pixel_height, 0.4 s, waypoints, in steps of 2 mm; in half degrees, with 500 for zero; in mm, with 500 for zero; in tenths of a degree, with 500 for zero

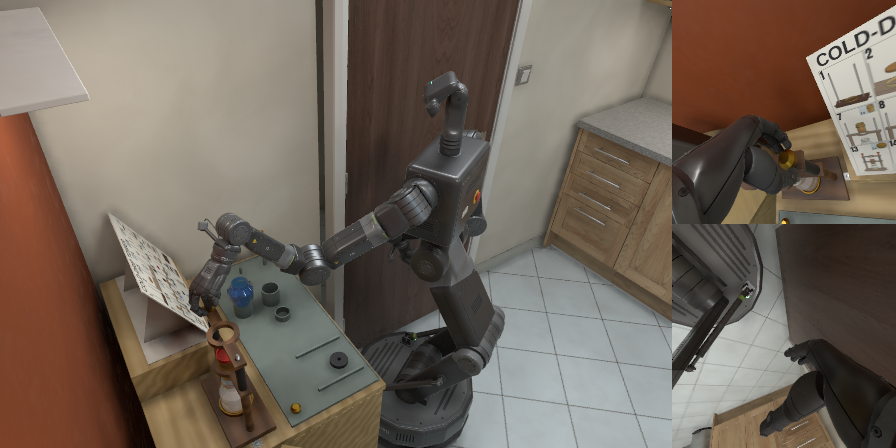R 361 1339 1554, 90 42 -8, -32 80 51, 96, tips 15 -12 123, 21 106 124, 4 106 125, -13 107 122, -28 104 102. L -331 945 922, 0 100 1, 61 0 79, 29, tips 16 -24 124, 24 -69 125, 6 -69 125, -10 -41 59, -22 -41 54. Base. Camera 2055, 0 59 80, 100 0 0

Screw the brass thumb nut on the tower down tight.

R422261359 L207304555499484499480t500489497i499505499m500505498r500501505l500501503 B500500500
